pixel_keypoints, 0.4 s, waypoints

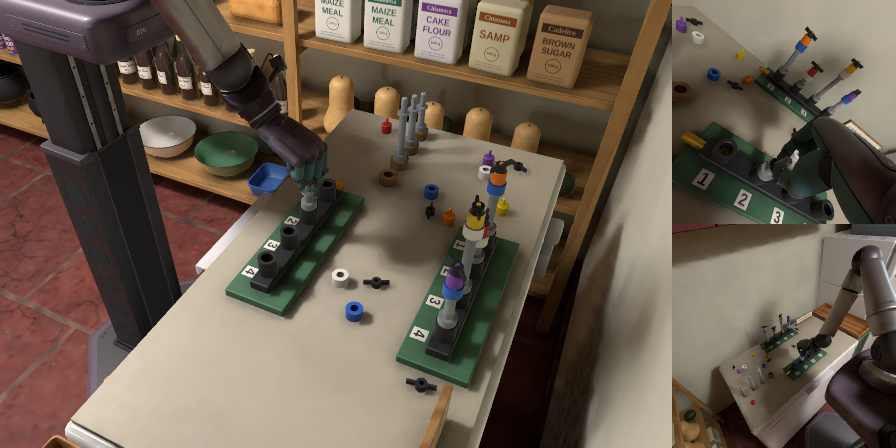R -48 -68 1008, 5 76 65, 90 25 -36, 0, tips 15 36 124, 16 58 125, 7 45 63, -10 42 56, -22 42 51. Base. Camera 739, 0 -75 -66

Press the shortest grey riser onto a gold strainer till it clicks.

R465345497467434496475437498t501509496i501491498m500499501r500501500l500500500 B499500500
